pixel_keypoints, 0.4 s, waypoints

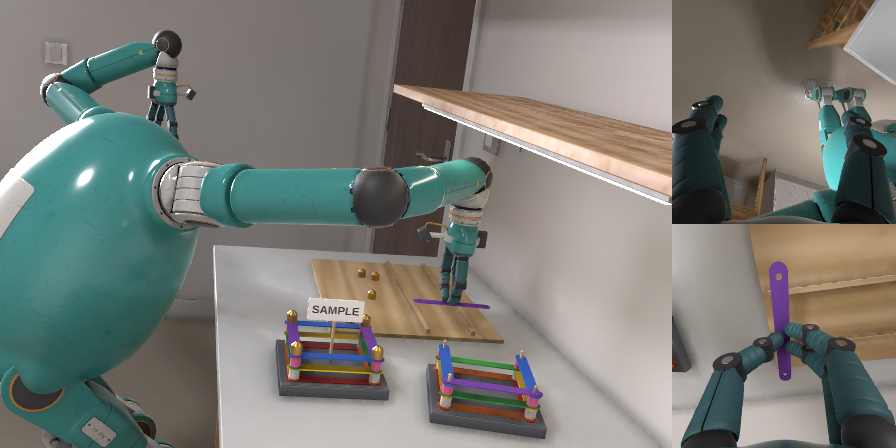R 224 138 1391, -11 96 25, -5 -26 96, 1, tips 0 -9 145, 12 9 146, -12 9 146. L -440 -215 1842, -11 97 24, 57 26 -78, 126, tips 0 75 145, 12 -74 147, -12 -74 147. Base. Camera 537, 11 -96 -25

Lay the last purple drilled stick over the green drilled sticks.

R652537380641639383641635381t500514492i500489495m500489495 L329302500 B500500500
